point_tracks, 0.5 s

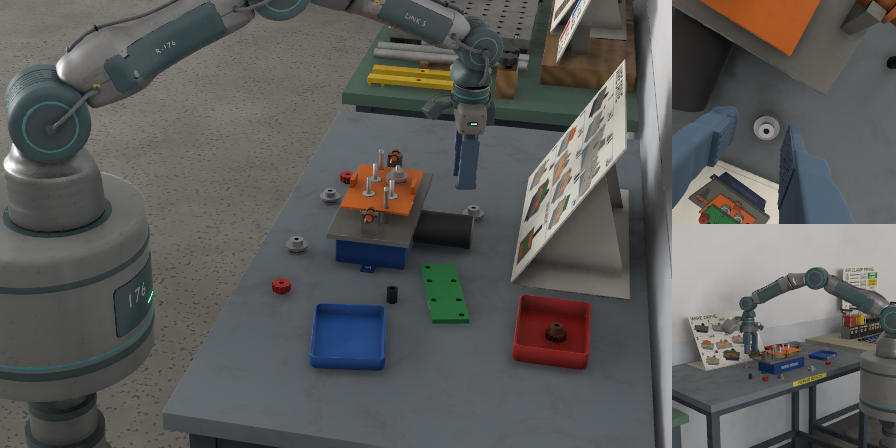R 230 -97 2035, -3 85 52, -1 -52 85, 46. Base. Camera 941, 2 -89 -46
0: (467.8, 110.1, 1.973)
1: (463.6, 178.7, 2.008)
2: (459.9, 161.2, 2.063)
base: (0.000, 0.000, 0.000)

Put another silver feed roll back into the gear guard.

0: (478.3, 128.5, 1.997)
1: (475.1, 195.7, 2.033)
2: (469.5, 177.8, 2.088)
